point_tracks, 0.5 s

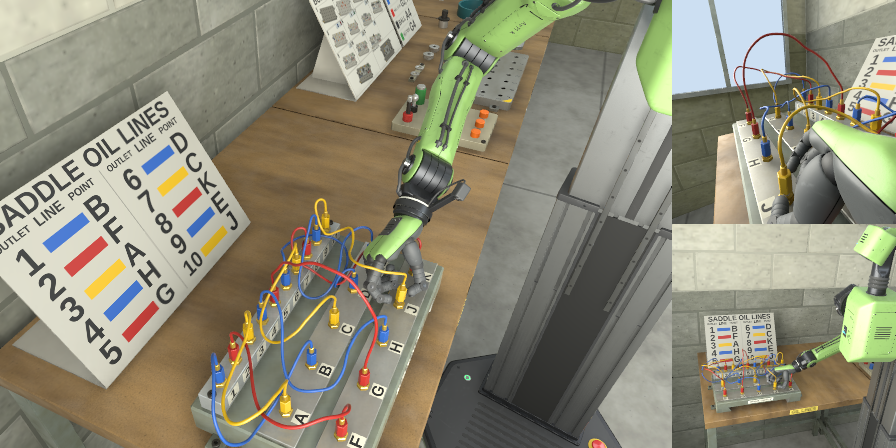R 103 125 827, 17 99 4, -88 16 -45, 17, tips 17 24 106, 17 70 108, 6 44 74, -10 41 66. Base. Camera 706, 3 -76 -65
0: (387.1, 227.2, 0.823)
1: (408.8, 298.5, 0.836)
2: (389.5, 303.9, 0.819)
3: (0.017, 0.024, 0.106)
4: (0.017, 0.070, 0.108)
5: (0.006, 0.044, 0.074)
6: (-0.010, 0.041, 0.066)
base: (0.000, 0.000, 0.000)

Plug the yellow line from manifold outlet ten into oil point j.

0: (387.0, 223.6, 0.815)
1: (408.2, 295.7, 0.827)
2: (389.7, 300.0, 0.820)
3: (0.018, 0.029, 0.105)
4: (0.018, 0.064, 0.106)
5: (0.006, 0.044, 0.073)
6: (-0.010, 0.040, 0.065)
